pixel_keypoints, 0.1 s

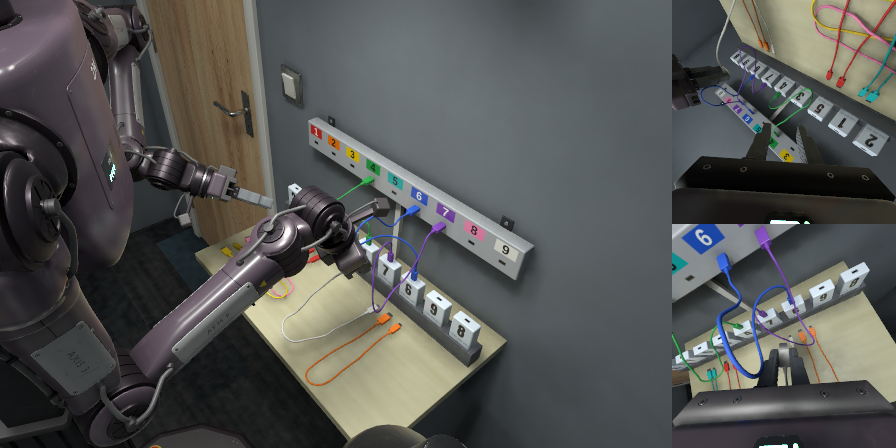R 47 73 881, 36 43 83, 37 75 -55, 15. L -149 -45 1001, 91 30 27, -28 -2 96, 36. Base. Camera 796, 0 -77 -63

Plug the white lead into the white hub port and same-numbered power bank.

R500498434525530438528545447 L374440500428465496430471502 B500500500
